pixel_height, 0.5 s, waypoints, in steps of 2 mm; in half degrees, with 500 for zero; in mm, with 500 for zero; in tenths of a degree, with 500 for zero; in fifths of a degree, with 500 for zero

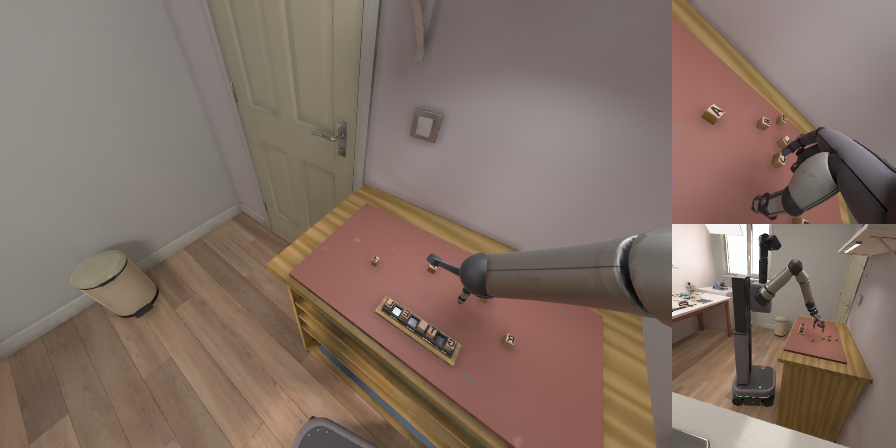R 316 502 279, 2 100 1, 82 -3 57, 39, tips 12 4 105, 13 74 105, 5 36 62, -8 34 55. Base. Head 23 45. Camera 1438, 0 71 71, 100 0 0

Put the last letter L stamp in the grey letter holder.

R498275461499524503501t500500500i500501501m500500500r500500499
